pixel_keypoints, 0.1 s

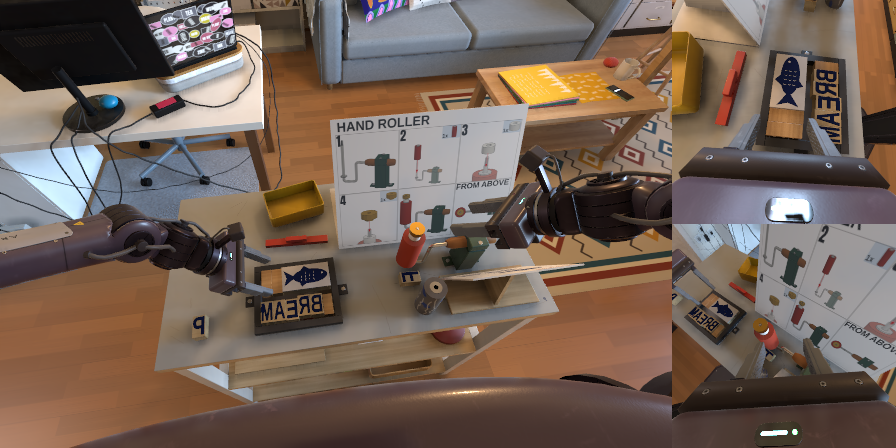R 235 -10 582, -50 4 86, 67 -61 42, 54. L -152 109 698, 59 36 72, 17 82 -55, 67. Base. Head -8 56. Camera 693, 0 -56 -83

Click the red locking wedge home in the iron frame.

R699483499 L383550488434595498427542496 B500500500
